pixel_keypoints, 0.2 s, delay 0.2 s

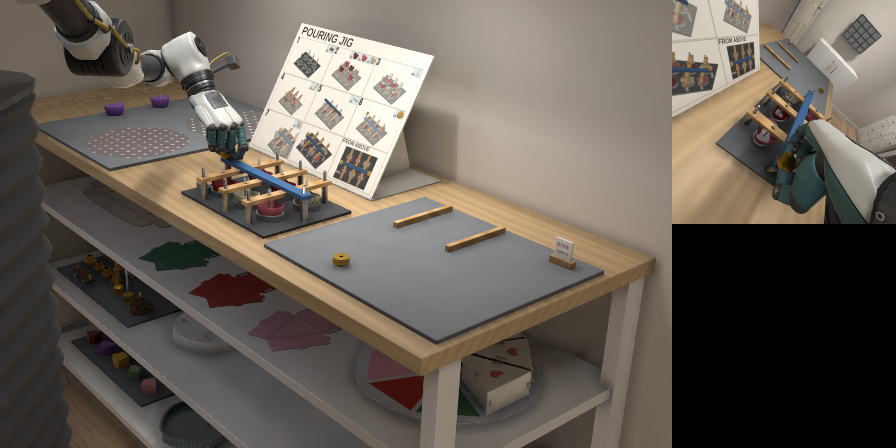R -214 -127 1853, -1 93 38, 69 28 -67, 10, tips 15 29 106, 18 63 107, 6 45 63, -10 43 56, -22 42 51. Base. Camera 1447, 1 -92 -38

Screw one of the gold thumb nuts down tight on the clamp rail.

R390315500386399501397407498t500496501i500503500m500500500r500500500l501499501 B500500500
